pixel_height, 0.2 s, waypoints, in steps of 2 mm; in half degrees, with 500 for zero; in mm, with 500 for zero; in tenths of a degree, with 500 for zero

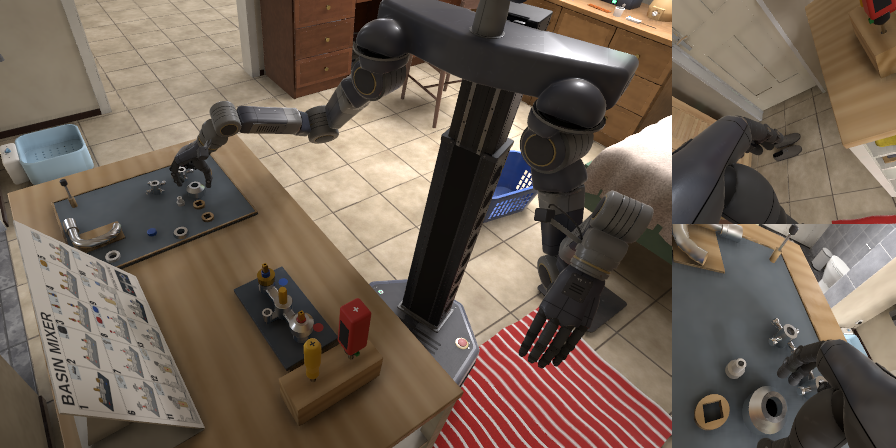R -366 809 987, 0 100 0, -99 0 14, 65, tips 15 7 124, 24 86 125, 6 87 125, -10 41 66, -21 39 59. L 392 677 442, 0 100 0, 62 0 78, 96, tips 15 12 123, 21 -106 124, 4 -106 125, -13 -107 122, -28 -104 102. Base. Camera 1693, 3 70 72, 100 -4 0

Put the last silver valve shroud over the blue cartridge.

R194186434501500500499i500500500m500500500r500500500l500500500 L539329508 B500500500
